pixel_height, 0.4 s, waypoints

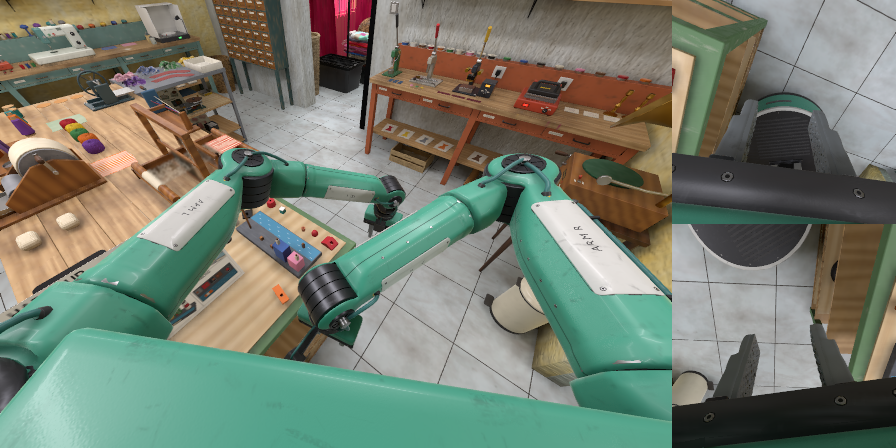R -11 526 132, 1 100 -1, -91 1 42, 46. L 148 627 473, 0 100 1, 91 1 -42, 46. Base. Camera 753, 0 76 65, 100 0 0

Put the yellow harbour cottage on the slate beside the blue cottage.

R330333227500500500500 L377232145500503500500 B500500500
